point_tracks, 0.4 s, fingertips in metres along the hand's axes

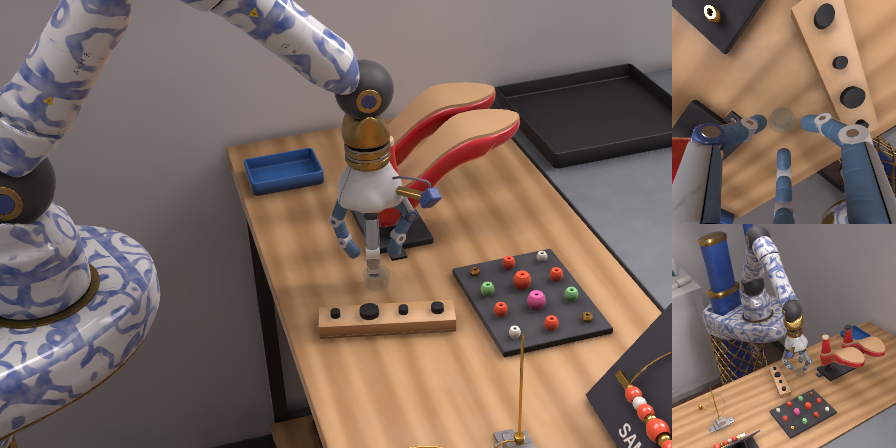R 52 42 1422, 7 83 55, -87 32 -38, 45, tips 0 -31 146, 26 15 146, -27 15 147. Camera 857, -7 -84 -54
0: (368.4, 178.7, 1.356)
1: (392.9, 245.5, 1.434)
2: (352.4, 261.1, 1.410)
3 thumb: (0.000, -0.031, 0.146)
4 index: (0.026, 0.015, 0.146)
5 middle: (-0.027, 0.015, 0.147)

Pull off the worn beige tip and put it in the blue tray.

0: (367.5, 106.6, 1.322)
1: (392.1, 179.0, 1.400)
2: (350.7, 193.8, 1.375)
